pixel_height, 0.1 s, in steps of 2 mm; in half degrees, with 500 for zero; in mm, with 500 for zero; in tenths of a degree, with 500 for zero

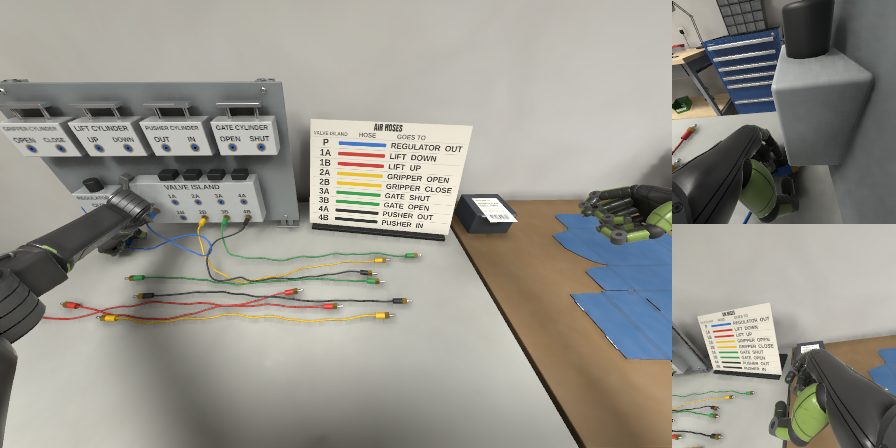R 428 262 309, -77 62 13, 16 -1 99, 15, tips 17 26 106, 17 69 108, 6 43 74, -10 40 66, -22 39 59. L -605 488 499, -16 89 43, 94 0 35, 15, tips 17 -26 106, 17 -69 107, 6 -44 74, -10 -40 66, -21 -40 59. Base. Camera 1343, 0 65 76, 100 0 0

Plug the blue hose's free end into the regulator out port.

R586223540500500500501t500500500i500500500m500500500r500500500l500500500 L130241425500500500501t500500500i500500500m500500501r500500500l500500500 B500500500
